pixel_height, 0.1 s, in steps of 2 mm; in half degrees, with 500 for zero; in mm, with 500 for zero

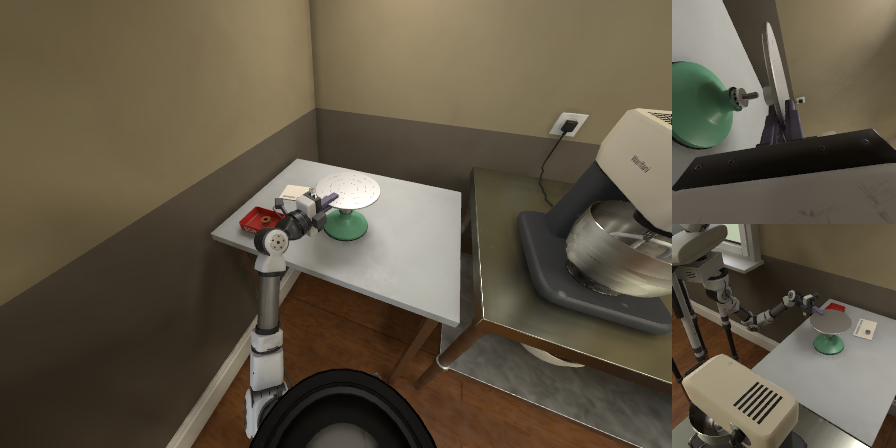R -7 394 528, 66 0 76, -1 -100 1, 6. Camera 1402, 0 68 73, 100 0 0

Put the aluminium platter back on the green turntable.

R332196505501499499494
